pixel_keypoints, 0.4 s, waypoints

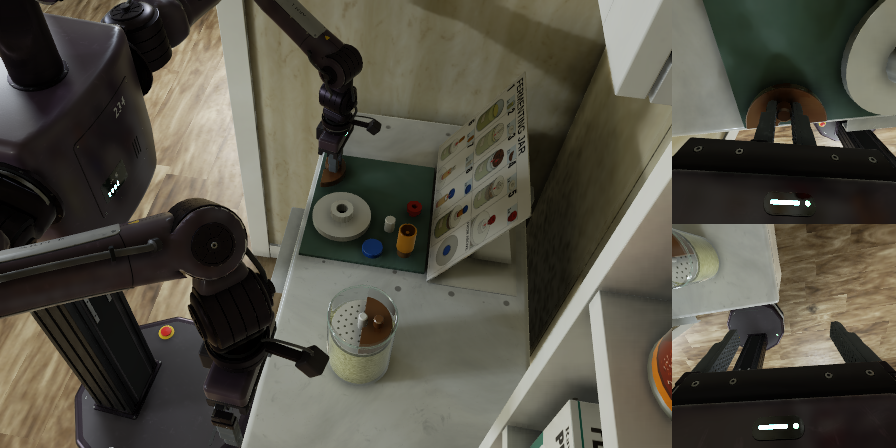R -109 210 760, -3 62 78, -24 76 -61, 110. L -1 -146 1462, -3 62 78, -37 72 -58, 17. Base. Camera 1095, 2 -62 -78

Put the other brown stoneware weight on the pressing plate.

R404682500 L501340474498400479501392472 B500500500
